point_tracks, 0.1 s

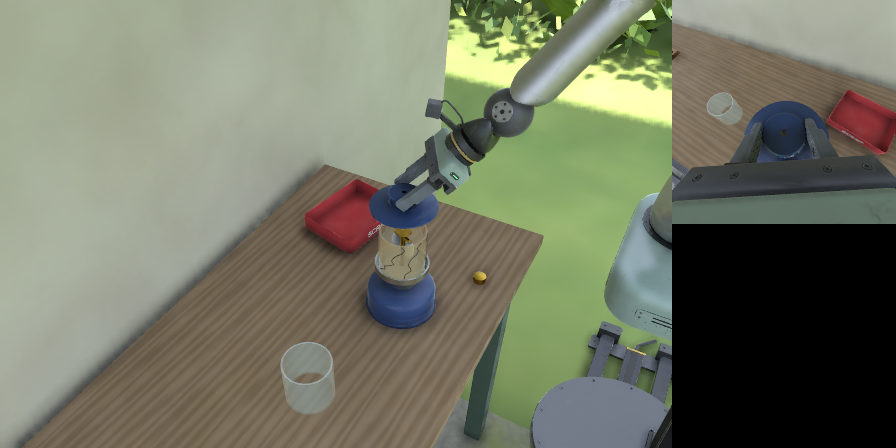R 119 -57 1063, -69 53 49, 4 -65 76, 54. Base. Camera 940, -5 -76 -65
0: (456.3, 150.2, 1.004)
1: (403.6, 204.0, 1.035)
2: (401.6, 178.1, 1.091)
base: (0.000, 0.000, 0.000)

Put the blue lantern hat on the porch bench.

0: (456.8, 148.9, 1.005)
1: (403.9, 200.7, 1.040)
2: (402.1, 178.5, 1.088)
